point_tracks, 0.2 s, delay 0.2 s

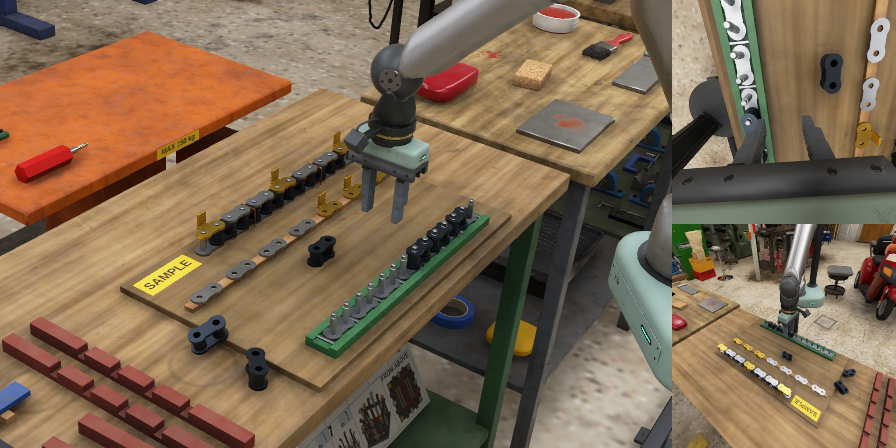R 71 -24 1543, -7 85 52, -83 -34 44, 42. Camera 887, 8 -85 -52
0: (389.5, 136.6, 1.481)
1: (398.9, 214.3, 1.529)
2: (364.4, 200.8, 1.556)

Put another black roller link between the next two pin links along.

0: (333.2, 151.4, 1.500)
1: (344.1, 227.7, 1.548)
2: (310.9, 214.1, 1.576)
